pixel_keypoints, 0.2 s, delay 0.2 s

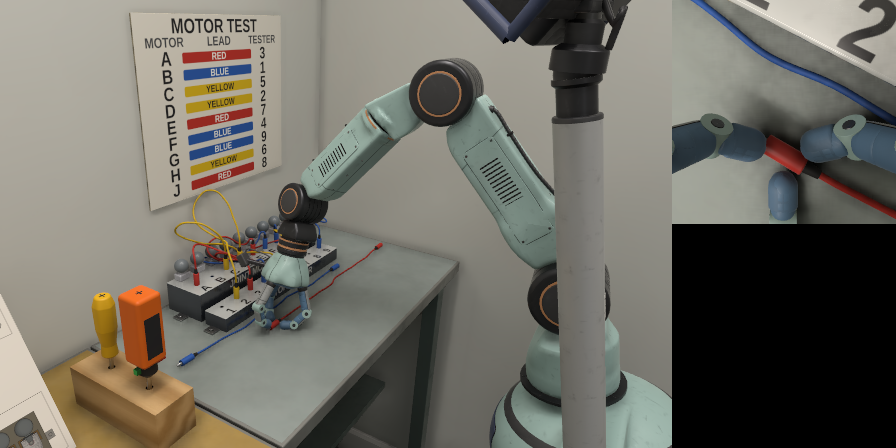R -124 203 1056, -24 97 9, 55 6 83, 23, tips 0 -20 133, 17 10 132, -17 9 132. Base. Camera 587, 3 -93 -37

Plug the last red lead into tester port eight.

R451565500431653504443650497t500504499i496498500m504498500 B500500500
